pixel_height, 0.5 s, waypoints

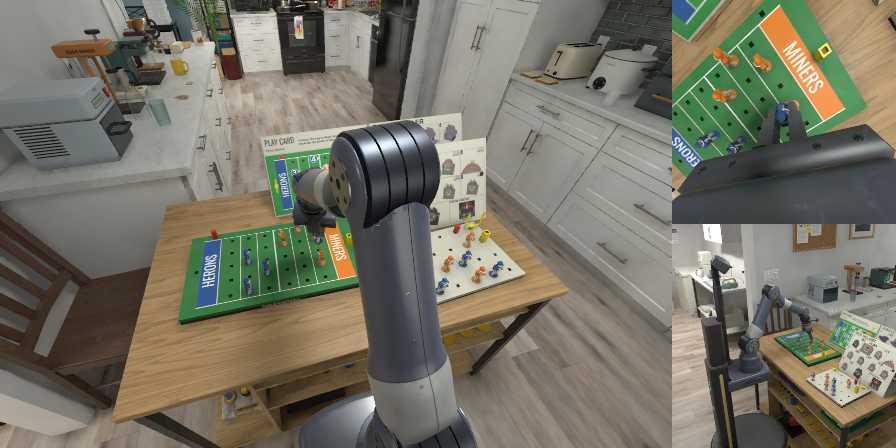R -52 573 568, 2 96 29, 99 1 -10, 14. Base. Head -14 44. Camera 726, 0 69 72, 100 0 0

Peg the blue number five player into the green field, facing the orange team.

R269236132505469500486
